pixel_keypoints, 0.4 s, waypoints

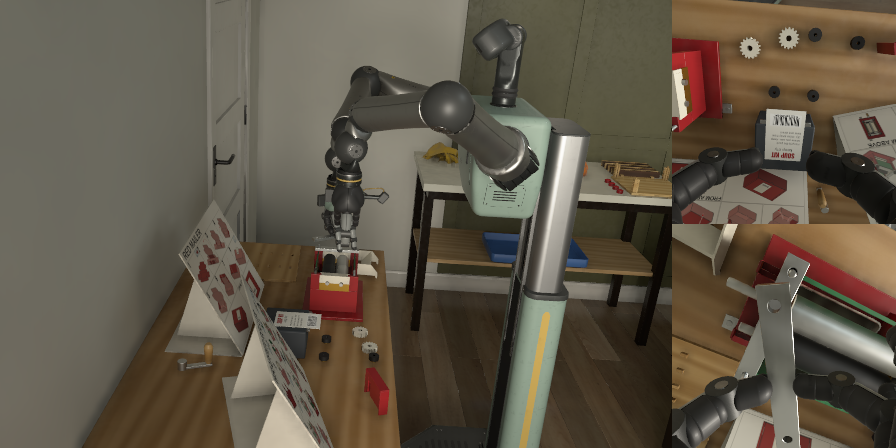R -6 35 1995, -5 93 37, 47 35 -81, 13, tips 0 -17 129, 23 78 145, 0 13 130, -23 78 145. L 22 43 1651, -5 93 36, -4 35 -93, 28, tips 0 24 129, 23 -102 129, 0 -22 131, -23 -102 129. Base. Camera 909, 6 -93 -35

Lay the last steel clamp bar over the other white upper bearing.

R500473450497532450499537454t500508495i500500500m500488493r500500500 L512452473509531476509520472t500500500i500500501m500501500r500500501 B500500500
